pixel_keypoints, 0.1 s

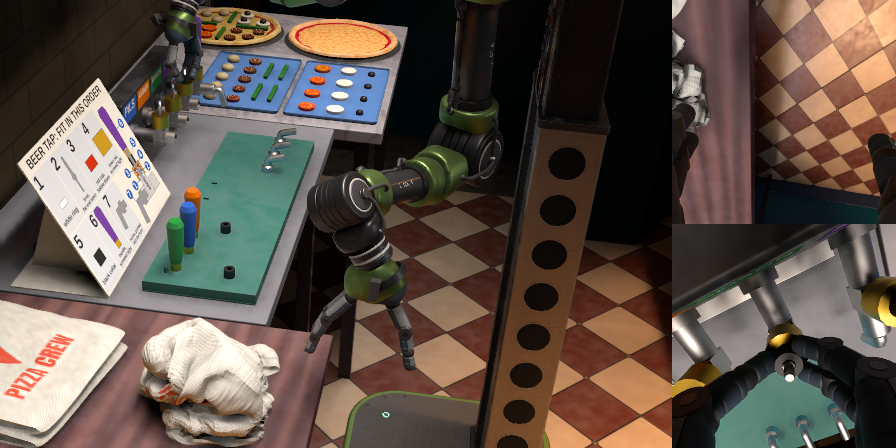R -349 -341 2248, -4 85 52, 47 -44 76, 13, tips 0 -15 145, 12 14 146, -12 17 146. L 37 189 1469, -18 92 35, 98 20 -4, 126, tips 0 75 145, 12 -74 147, -12 -74 147. Base. Camera 994, 6 -87 -50

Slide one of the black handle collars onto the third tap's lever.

R345201500342281499353272501t500496500i500503500m500505500 L539579500571702500476672500 B500500500
